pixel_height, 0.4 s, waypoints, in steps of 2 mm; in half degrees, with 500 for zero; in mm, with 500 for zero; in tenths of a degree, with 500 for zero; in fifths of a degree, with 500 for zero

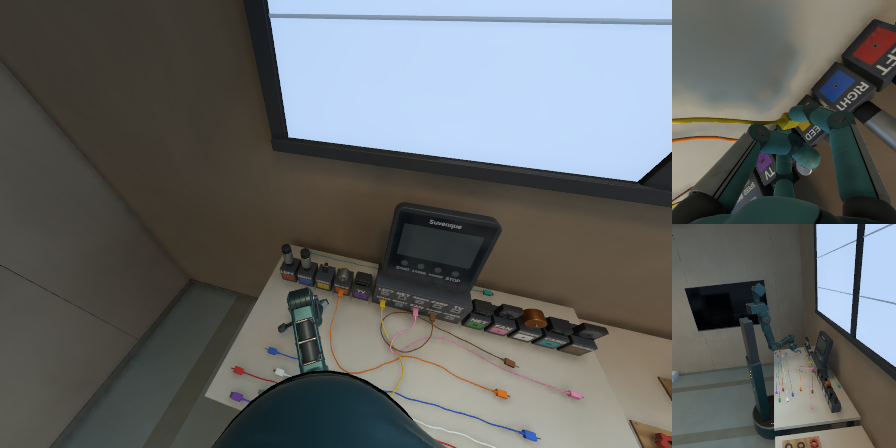R -78 795 367, 9 77 63, 7 -64 77, 25, tips 0 30 106, 14 8 149, -15 8 150. Base. Head -8 45. Camera 848, 0 71 70, 100 0 0

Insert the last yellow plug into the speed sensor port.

R318297018501522500485t500500500i480488487m520488487 B500500500
